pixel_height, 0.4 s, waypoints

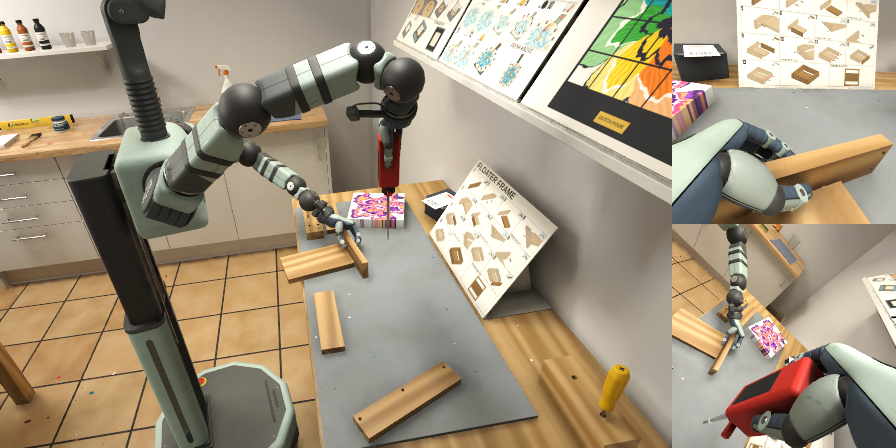R 83 342 800, -3 100 0, 2 0 100, 35, tips 13 13 104, 17 61 105, 4 62 105, -11 60 102. L -2 763 1105, 19 61 -77, -94 -11 -32, 24, tips 13 -21 105, 18 -57 106, 3 -58 105, -11 -59 102. Base. Camera 816, -3 53 85, 100 7 0

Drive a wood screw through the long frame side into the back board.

R386156475500500500485t506552471i500468485m500483494r502491498 L350243053500500500489t500494500i500504500m500504500r500502500 B500500500
